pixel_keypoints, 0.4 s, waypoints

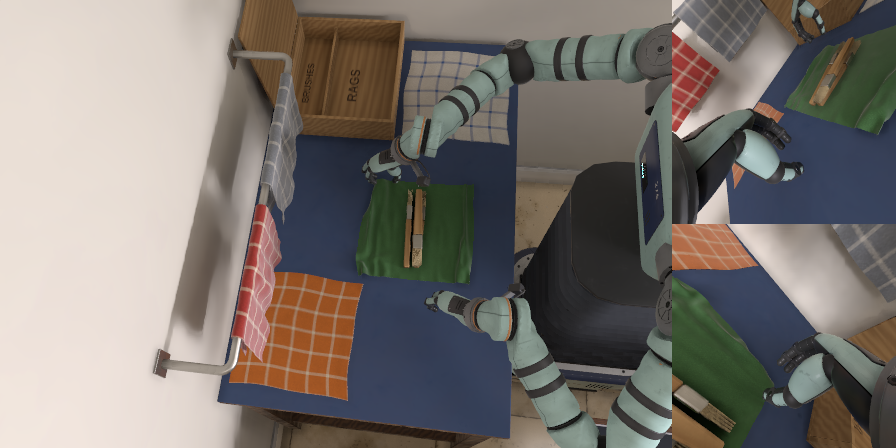R 111 -103 1433, 15 38 91, -98 -5 18, 35, tips 13 16 105, 18 63 106, 3 63 105. L 231 178 1297, 2 34 94, 89 42 -17, 30, tips 13 -18 104, 18 -61 105, 3 -61 105. Base. Camera 1364, -9 -38 -92

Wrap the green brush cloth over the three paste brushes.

R535394511554432510527431511t500500500i500500500m500500500 L550537541565569535539562536t500500500i500500500m500500500 B500500500
